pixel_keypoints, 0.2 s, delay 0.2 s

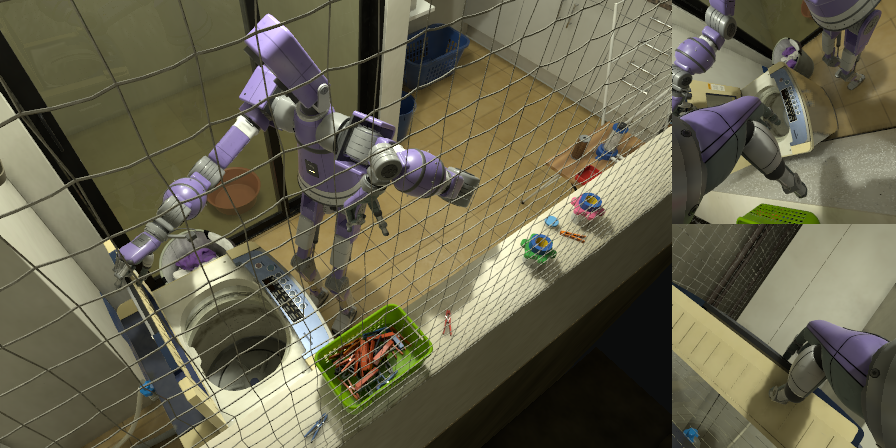R -540 159 1245, -35 90 24, -41 8 -91, 32, tips 15 14 124, 15 79 125, 6 43 74, -10 40 66. L 82 16 1279, 20 91 36, 78 7 -62, 71, tips 16 11 123, 15 -105 123, 6 -44 74, -10 -40 66. Base. Camera 2300, -2 -62 -79

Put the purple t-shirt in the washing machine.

R304512483301571484285577484t500500500i501500500m500500501r500500500 L521445500545510498515506502t500501500i500500500m500500500r500500500 B500500500
